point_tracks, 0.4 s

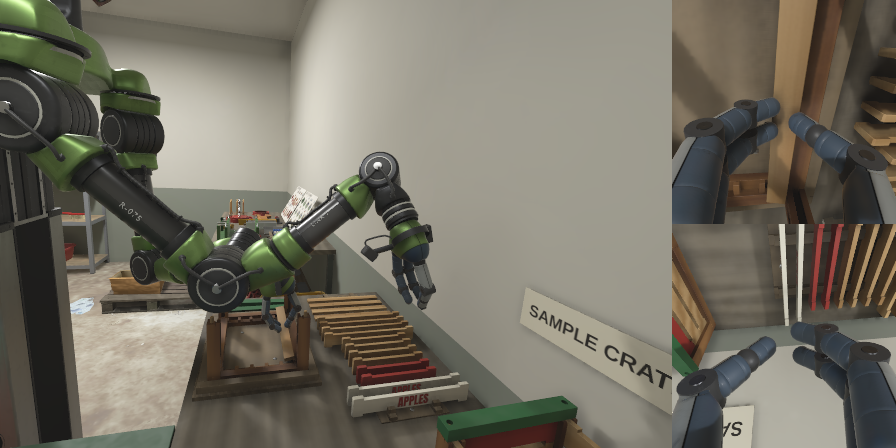R 152 137 616, 22 93 29, -28 -23 93, 12, tips 0 -15 145, 12 14 146, -12 14 146. L -142 264 875, 8 97 25, 97 -14 22, 7, tips 0 13 145, 12 -12 147, -12 -12 147. Base. Camera 490, 6 -98 -18
0: (406.4, 237.6, 0.581)
1: (420.7, 300.5, 0.601)
2: (411.8, 292.9, 0.631)
3: (0.000, -0.015, 0.145)
4: (0.012, 0.014, 0.146)
5: (-0.012, 0.014, 0.146)
10: (276.0, 280.6, 0.845)
11: (286.7, 321.4, 0.878)
12: (276.4, 323.5, 0.872)
13: (0.000, 0.013, 0.145)
14: (0.012, -0.012, 0.147)
15: (-0.012, -0.012, 0.147)
base: (0.000, 0.000, 0.000)

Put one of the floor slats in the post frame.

0: (406.4, 237.6, 0.581)
1: (420.8, 300.5, 0.601)
2: (411.7, 292.8, 0.632)
3: (0.000, -0.015, 0.146)
10: (275.4, 283.0, 0.846)
11: (285.1, 323.8, 0.878)
12: (277.5, 325.4, 0.874)
13: (0.000, -0.003, 0.138)
14: (0.012, 0.002, 0.141)
15: (-0.012, 0.002, 0.141)
